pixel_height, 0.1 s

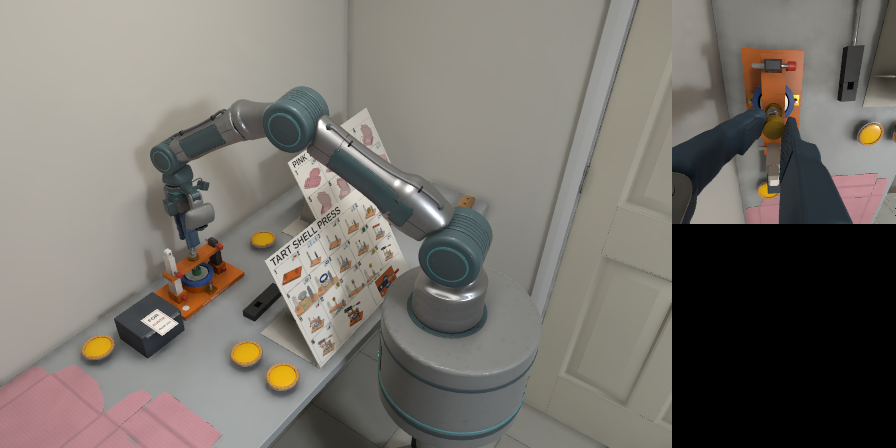R -375 946 1185, 5 100 -7, 61 -9 -79, 24. Base. Camera 1119, 0 60 80, 100 0 0

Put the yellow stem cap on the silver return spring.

R192243165500500500476
